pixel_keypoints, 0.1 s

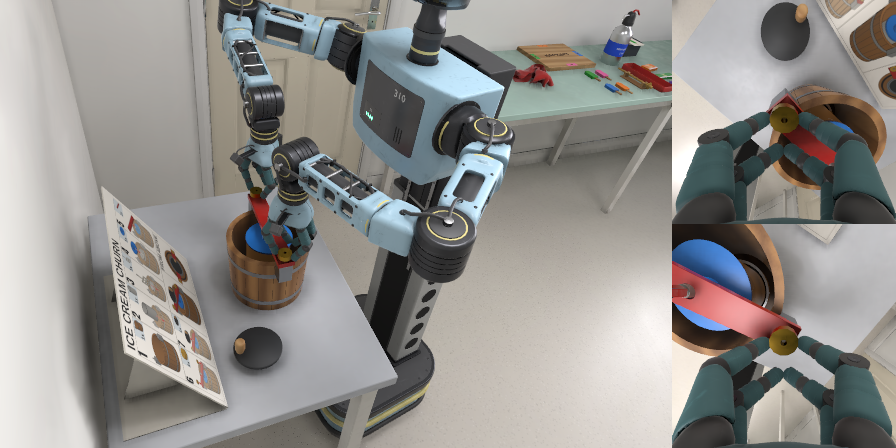R -173 -89 1192, -12 74 66, -77 -49 41, 27, tips 18 -22 131, 19 21 131, -19 7 127, -19 -9 127. L -98 47 1054, -12 74 66, -94 -30 17, 27, tips 19 22 131, 19 -22 131, -19 -8 127, -19 8 127. Base. Camera 952, 12 -74 -66

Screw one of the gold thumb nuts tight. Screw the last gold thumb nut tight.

R424377502434445507412436496t500494500i500506500m500512502r500489502 L452465500435531493463532508t500506500i500494500m500489502r500511502 B500500500
